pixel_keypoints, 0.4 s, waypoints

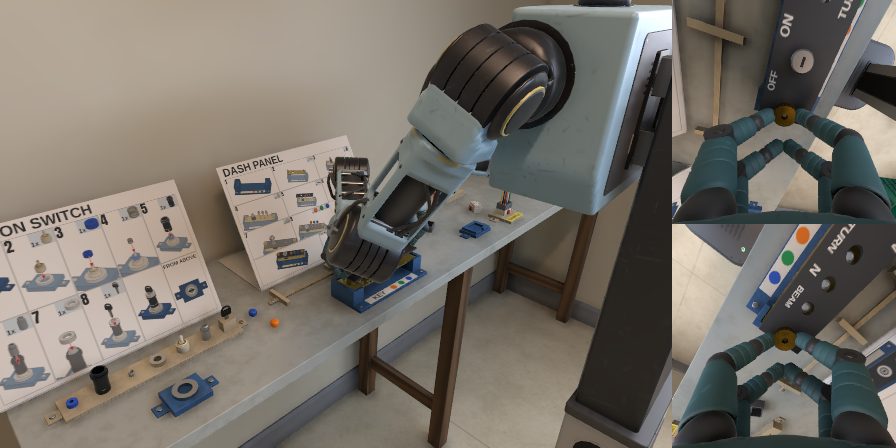R 175 29 1200, 0 87 49, -99 -6 12, 18, tips 18 -16 130, 19 18 131, -19 6 128, -19 -6 128. L 21 102 1047, -4 92 39, 87 23 -44, 17, tips 19 17 130, 19 -16 130, -19 -7 127, -19 6 127. Base. Camera 1454, 1 -90 -44

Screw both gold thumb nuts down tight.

R576453494577522486572516498t500510496i500483494m500494497r500506498 L508491508504568511504560514t500492497i500514495m500503499r500497499
